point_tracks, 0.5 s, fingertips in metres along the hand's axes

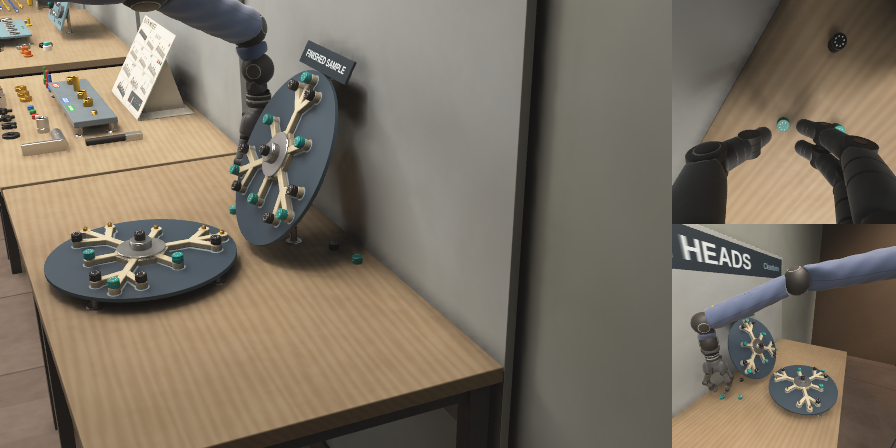R -181 -116 2243, 0 93 36, -58 29 -76, 31, tips 0 -28 177, 15 25 178, -15 26 179. Base. Camera 822, -2 -92 -39
0: (258.8, 127.4, 2.200)
1: (267.1, 172.6, 2.263)
2: (253.6, 177.9, 2.224)
3 thumb: (0.000, -0.028, 0.177)
4 index: (0.015, 0.025, 0.178)
5 middle: (-0.015, 0.026, 0.179)
base: (0.000, 0.000, 0.000)

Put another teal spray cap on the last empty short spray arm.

0: (259.0, 127.9, 2.199)
1: (267.1, 173.1, 2.262)
2: (253.4, 178.4, 2.223)
3 thumb: (0.000, -0.027, 0.177)
5 middle: (-0.015, 0.027, 0.179)
base: (0.000, 0.000, -0.001)
